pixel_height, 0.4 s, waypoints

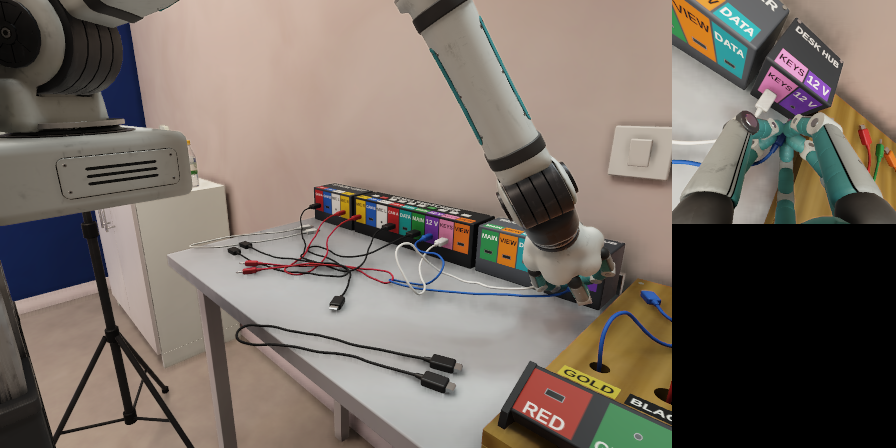R 373 284 591, 55 68 48, 46 23 -86, 11, tips 0 -14 144, 11 -4 142, 6 9 142, -7 15 144, -14 -9 144. Base. Camera 350, -1 29 96, 100 3 0

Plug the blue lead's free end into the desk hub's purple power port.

R576278064500500500489t500501500i499501500m499498499r501493497l505506497
